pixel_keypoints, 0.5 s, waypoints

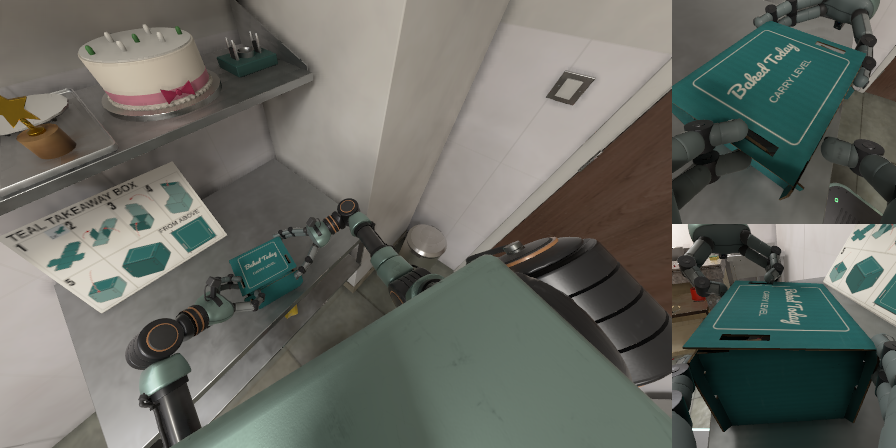R -150 93 696, -83 55 -9, -52 -69 50, 126, tips 0 -77 144, 12 76 145, -12 76 145. L -239 172 618, 38 -19 91, 90 32 -31, 51, tips 0 36 131, 12 -34 132, -12 -31 130. Base. Camera 725, 0 -59 -81

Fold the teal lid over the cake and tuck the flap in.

R483511500460569504443520497t500519506i500483506m500483506 L361641467411610474394596472t500499499i500501499m500499500 B500500500
